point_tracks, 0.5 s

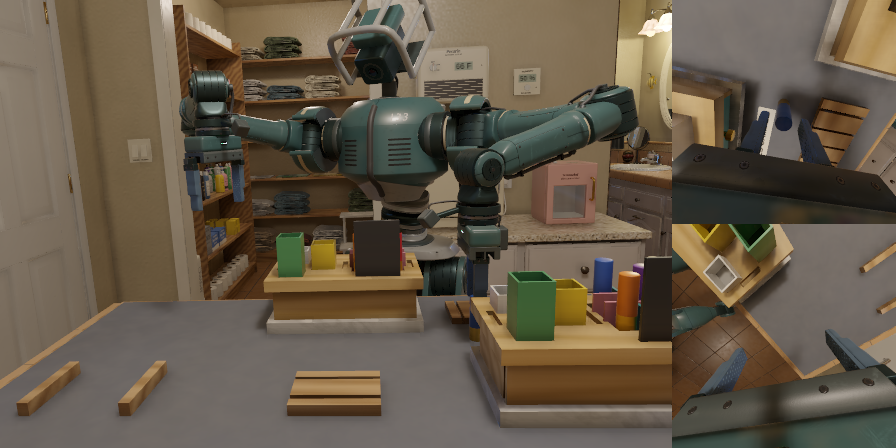R -225 -47 951, 5 98 18, -46 18 -87, 110. L 233 116 821, 4 98 19, 7 -19 98, 41. Base. Camera 365, -4 -98 -18
0: (212.3, 135.5, 0.929)
1: (239.3, 194.3, 1.007)
2: (193.9, 203.7, 0.895)
10: (476.8, 222.0, 0.798)
11: (471.9, 287.1, 0.851)
12: (479.6, 299.3, 0.790)
base: (0.000, 0.000, 0.000)

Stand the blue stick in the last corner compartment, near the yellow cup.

0: (212.3, 135.4, 0.929)
1: (239.3, 194.3, 1.007)
2: (193.9, 203.7, 0.895)
10: (476.6, 230.7, 0.801)
11: (471.6, 295.1, 0.853)
12: (479.3, 307.8, 0.793)
